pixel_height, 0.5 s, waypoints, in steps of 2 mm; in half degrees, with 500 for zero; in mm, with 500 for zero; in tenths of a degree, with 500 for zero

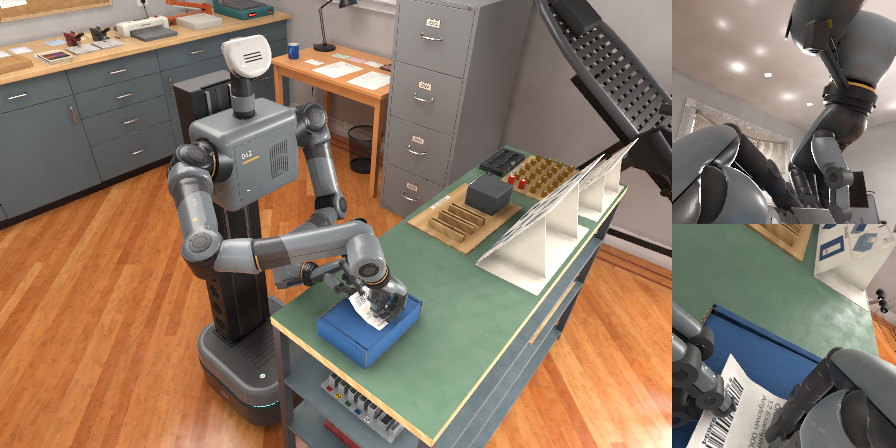R 119 849 801, -16 98 -11, 84 19 51, 0, tips 16 38 123, 24 48 123, 6 50 124, -13 52 121. L 71 832 851, 74 31 -60, -56 78 -27, 0, tips 16 -40 123, 24 -51 125, 6 -45 65, -13 -42 58. Base. Camera 1786, 1 59 81, 100 -1 0

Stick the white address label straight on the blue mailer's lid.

R377313463500500501501t501503499i500503501m500500500r500500500 L359291477500500500501t500503500i500496500m500501500r500500501 B500500500
